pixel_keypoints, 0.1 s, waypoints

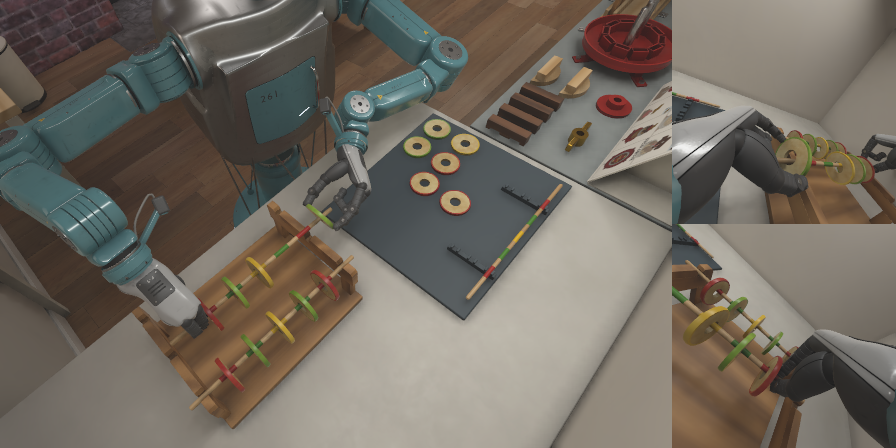R -218 153 651, 7 55 83, 71 56 -43, 0, tips 15 37 125, 16 55 126, 6 44 67. L -21 -22 747, -65 75 -10, -71 -56 43, 40, tips 15 -9 125, 15 -84 125, 6 -44 66. Base. Camera 742, -7 -56 -83

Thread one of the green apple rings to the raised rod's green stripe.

R327587478356630481363644481t501506498i501494498m500500500 L508415435458487455475510462t500496500i500504500m500500500 B500500500
